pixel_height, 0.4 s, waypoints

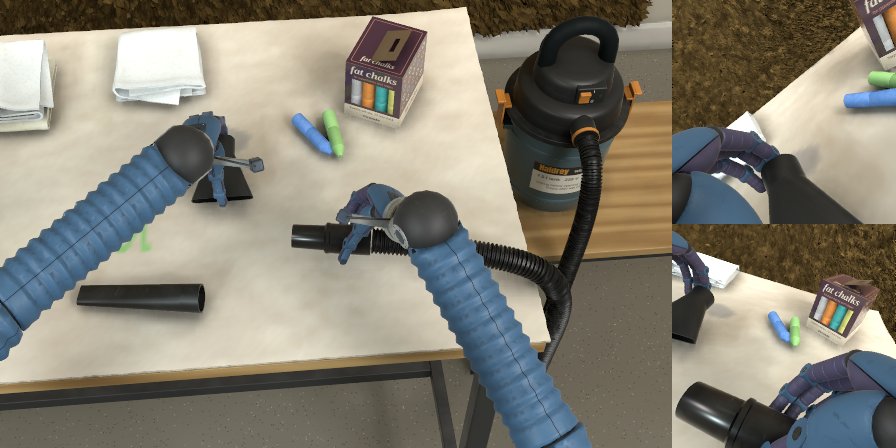R 36 1345 1044, -45 89 4, 10 0 100, 44, tips 14 15 146, 22 75 143, 6 75 142, -11 74 139. L -167 1364 1201, 12 98 18, 9 17 -98, 97, tips 14 12 142, 23 -101 142, 7 -98 142, -11 -100 137. Camera 1420, 1 78 63, 100 -1 0

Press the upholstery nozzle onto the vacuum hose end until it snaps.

R346240076500500500484t502534499i498476493m499487495r501492498 L222184056500527501485t502482502i500511501m500501500r500502500
